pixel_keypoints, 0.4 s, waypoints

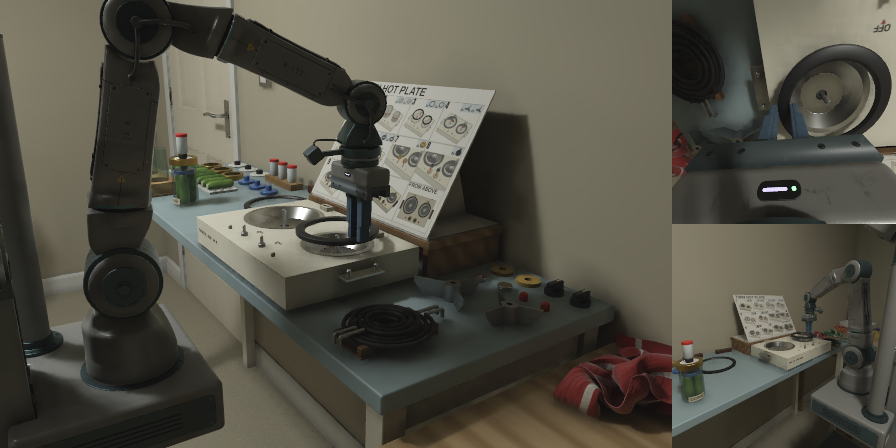R 39 16 993, -1 96 29, -54 -25 80, 16. Base. Camera 412, 0 -96 -29

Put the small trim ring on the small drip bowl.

R523416502524518508517514495 B500500500
